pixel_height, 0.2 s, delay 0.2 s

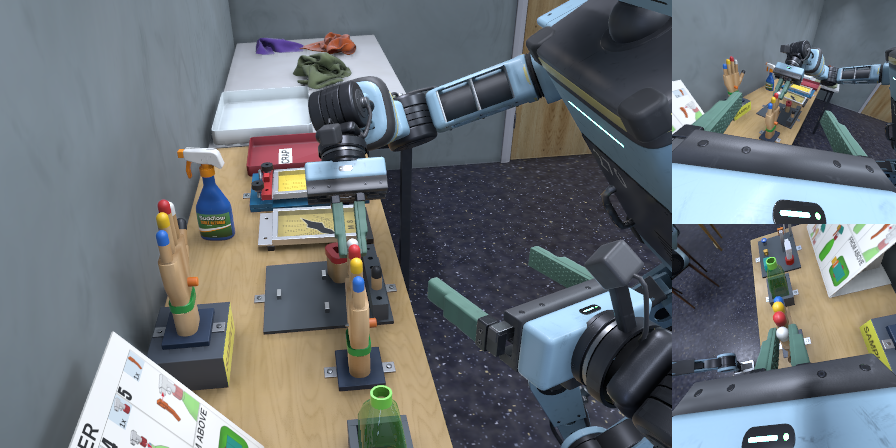R 2 444 677, 6 68 -73, -100 0 -8, 15. L 131 330 447, -47 8 88, 88 6 46, 110. Base. Camera 636, -2 51 86, 100 5 0

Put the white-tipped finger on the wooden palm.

R352260170503500500496 L492276305 B500500500
